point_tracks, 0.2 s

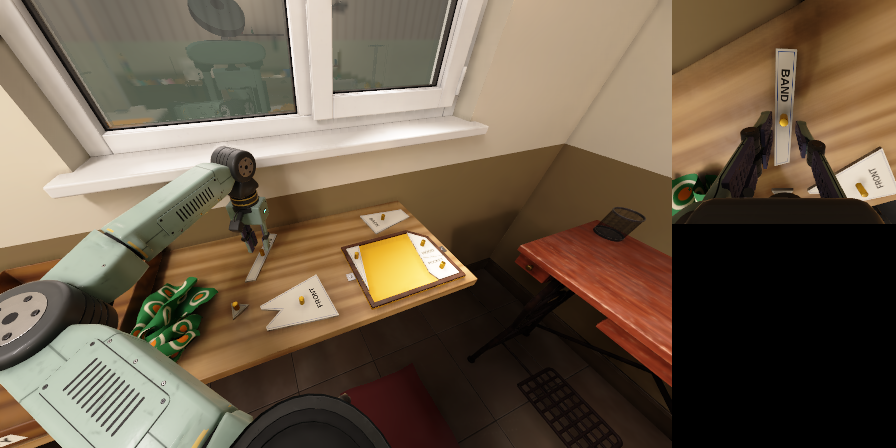R -223 57 650, 0 77 64, 100 5 -7, 30. Base. Head -14 40. Camera 517, 0 -76 -64
0: (247.6, 209.2, 0.572)
1: (249.9, 242.1, 0.651)
2: (266.5, 243.1, 0.648)
base: (0.000, 0.000, 0.000)
head: (-0.251, 0.700)

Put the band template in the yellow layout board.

0: (248.8, 211.4, 0.578)
1: (250.9, 243.6, 0.657)
2: (267.4, 244.6, 0.653)
